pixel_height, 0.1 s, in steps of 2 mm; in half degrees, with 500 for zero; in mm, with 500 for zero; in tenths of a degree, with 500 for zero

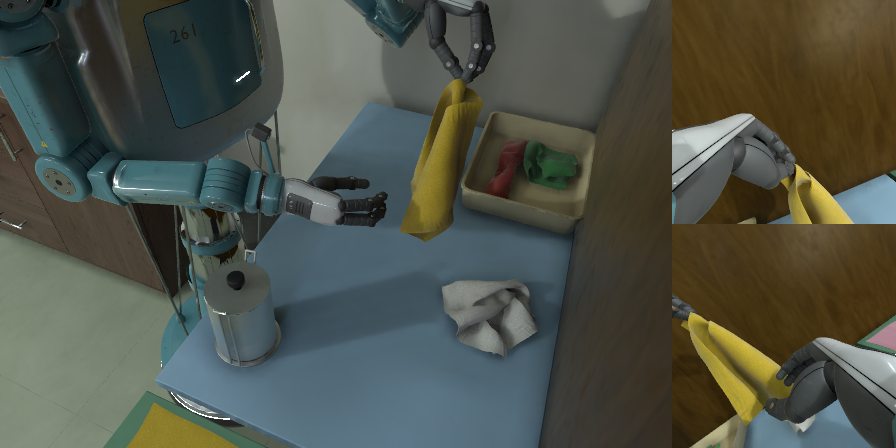R 53 528 614, 82 22 52, 54 -2 -84, 30, tips 15 25 124, 21 69 125, 4 71 125. L 171 345 649, 15 84 -52, -89 34 29, 0, tips 13 -44 122, 20 -54 124, 4 -54 124. Base. Camera 1582, 0 70 72, 100 0 0

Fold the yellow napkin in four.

R377194522502500498492t500509498i500495498m500497500 L461073619t506479490i499515493m501508496 B500500500
